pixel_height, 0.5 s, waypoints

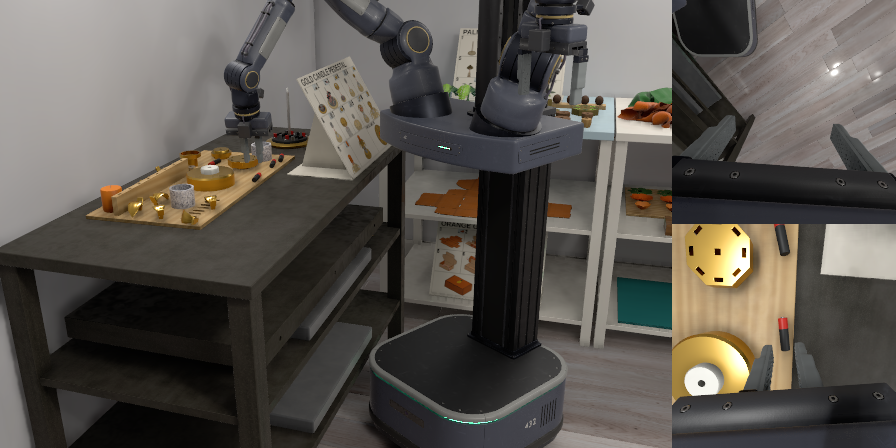R -228 505 1838, 4 98 21, 98 0 -19, 24. L 376 253 1308, 0 100 0, 54 0 -84, 110. Base. Camera 581, -1 35 94, 100 3 0

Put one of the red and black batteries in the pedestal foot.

R254175027 L548092328 B500500500
